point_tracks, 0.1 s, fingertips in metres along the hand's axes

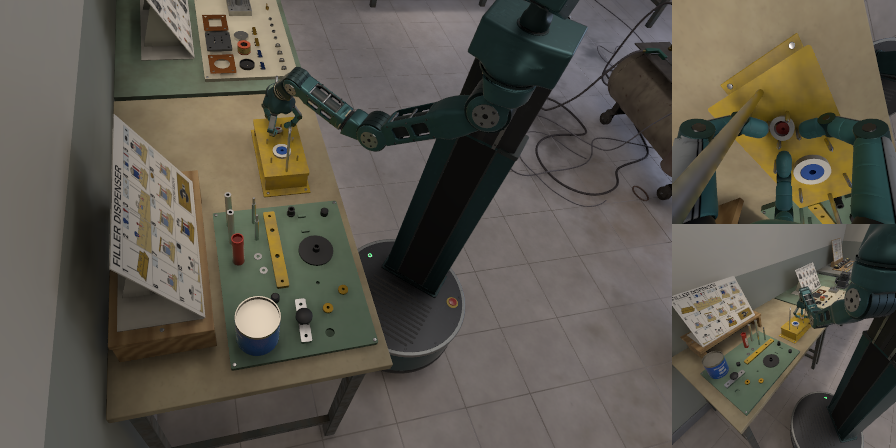R -189 -311 1607, -14 58 80, 68 64 -35, 39, tips 0 -28 136, 24 14 136, -24 14 136. Base. Camera 1974, 13 -59 -80
0: (278.5, 98.1, 1.511)
1: (271.1, 122.0, 1.617)
2: (282.6, 132.4, 1.596)
3 thumb: (0.000, -0.028, 0.136)
4 index: (0.024, 0.014, 0.136)
5 middle: (-0.024, 0.014, 0.136)
base: (0.000, 0.000, 0.000)

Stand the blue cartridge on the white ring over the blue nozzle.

0: (278.6, 95.4, 1.503)
1: (271.1, 119.6, 1.609)
2: (282.8, 130.1, 1.588)
4 index: (0.024, 0.013, 0.136)
5 middle: (-0.023, 0.014, 0.136)
